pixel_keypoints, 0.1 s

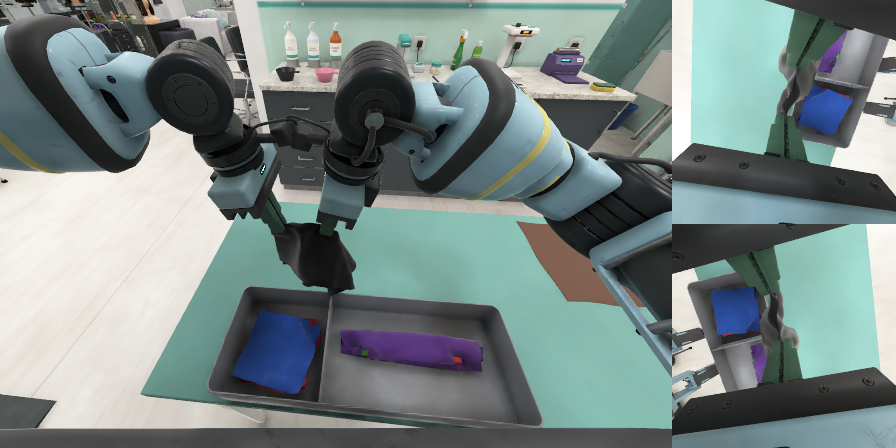R -13 3 384, -23 58 78, 10 -78 62, 2. L -96 -2 391, 20 63 75, -11 77 -63, 2. Base. Head 0 46. Camera 1347, 0 -70 -72

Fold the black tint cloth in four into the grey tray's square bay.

R532393549507488538509470543 L430385546458484537461466542
